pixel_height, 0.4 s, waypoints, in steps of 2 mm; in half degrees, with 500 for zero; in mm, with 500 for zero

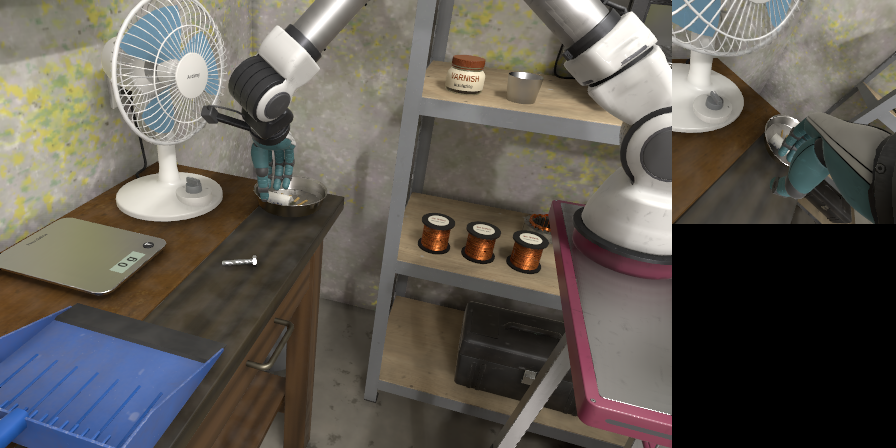R -95 396 842, 0 100 0, 12 0 99, 33, tips 15 23 125, 21 71 125, 4 71 125, -13 72 122. Camera 1250, 3 48 88, 100 -7 0

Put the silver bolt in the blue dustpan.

R255211421500489500501t500501500i500500500
